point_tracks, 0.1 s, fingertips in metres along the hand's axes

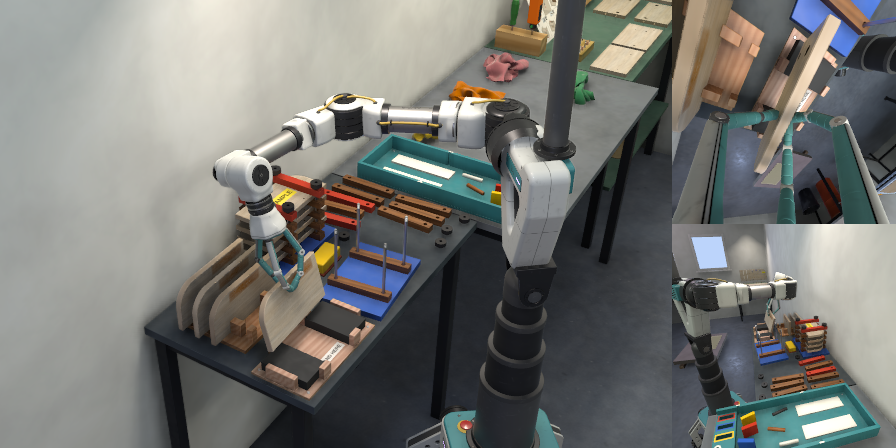R -109 147 2025, 27 88 40, 80 3 -60, 7, tips 0 -14 196, 5 7 197, -2 8 196. Base. Camera 1437, 0 -82 -57
0: (272.2, 241.5, 1.977)
1: (282.9, 286.5, 2.033)
2: (292.1, 287.4, 2.017)
3 thumb: (0.000, -0.014, 0.196)
4 index: (0.005, 0.007, 0.197)
5 middle: (-0.002, 0.008, 0.196)
base: (0.000, 0.000, 0.000)

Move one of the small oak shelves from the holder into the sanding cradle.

0: (279.8, 252.0, 1.981)
1: (295.4, 299.0, 2.032)
2: (317.7, 293.3, 1.979)
3 thumb: (0.000, 0.023, 0.179)
4 index: (-0.035, -0.020, 0.169)
5 middle: (0.035, -0.020, 0.169)
